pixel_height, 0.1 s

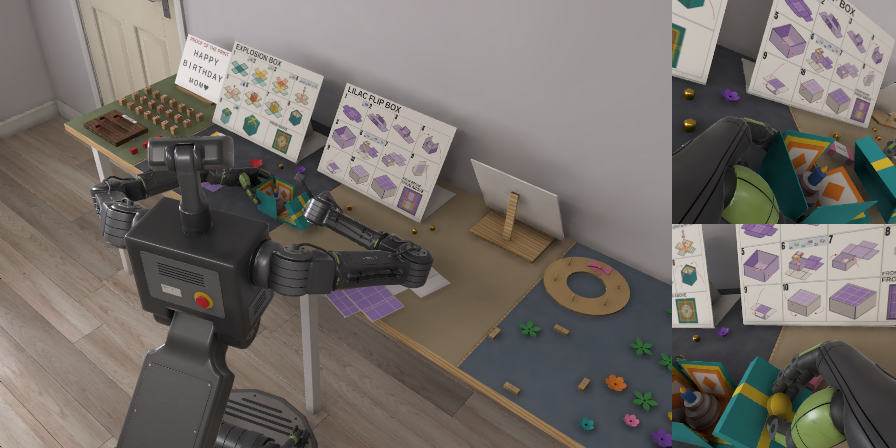R -90 1268 1632, -52 69 49, 70 2 71, 20, tips 15 30 124, 24 65 124, 6 66 125, -10 42 56, -22 42 51. L -219 1298 1747, 71 42 -56, -62 0 -79, 85, tips 15 3 125, 24 -98 126, 6 -97 126, -10 -41 65, -21 -40 58. Base. Camera 1340, 0 63 78, 100 1 0

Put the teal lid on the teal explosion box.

R306208066500506501485t501518494i499493498m500490496r500500500l501499501 L267192042500500500499t500499501i500500500m500500500r500500500l501500499 B500500500
